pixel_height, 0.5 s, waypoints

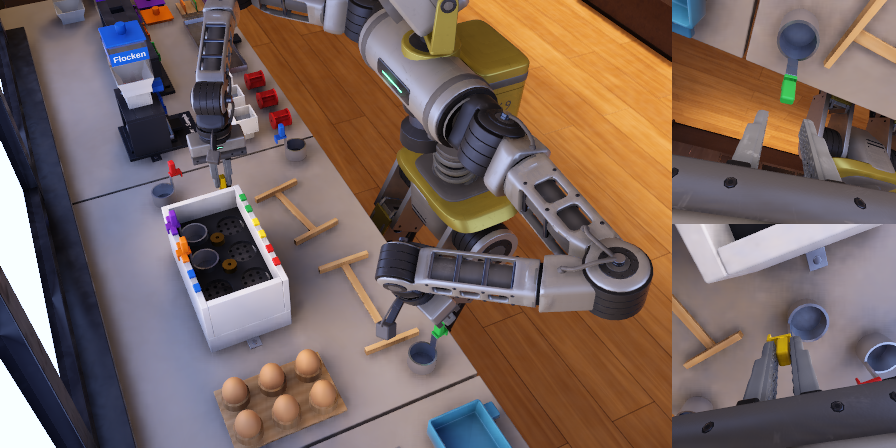R -244 979 1094, 0 100 0, -95 0 -33, 14. L 173 928 708, 40 87 29, -58 0 81, 33. Base. Camera 1070, 0 71 70, 100 0 0

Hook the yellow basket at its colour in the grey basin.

R221173109500500500486 L439309142 B500500500
